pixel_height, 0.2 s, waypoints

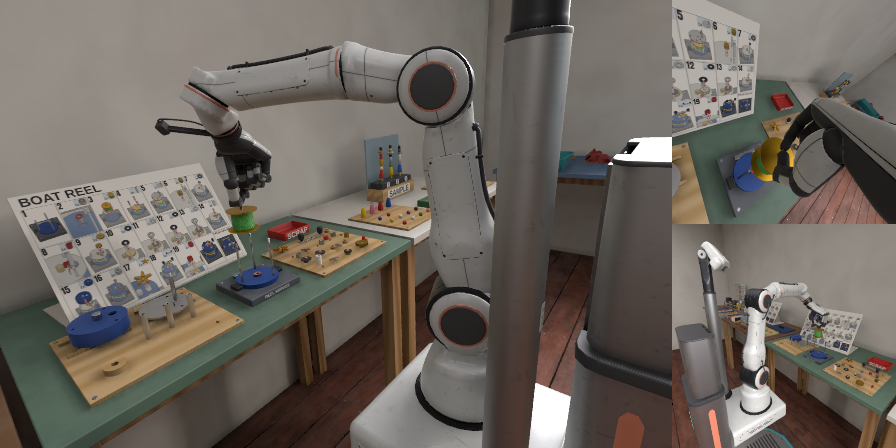R -245 208 863, -1 100 5, 9 -5 99, 0, tips 25 53 154, 27 76 156, 9 64 89, -15 61 80, -31 59 72. Base. Camera 426, -2 30 95, 100 8 0

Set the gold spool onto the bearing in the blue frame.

R248208205501506499501t501511495i501491495m500500500r500501500l501500500 B500500500
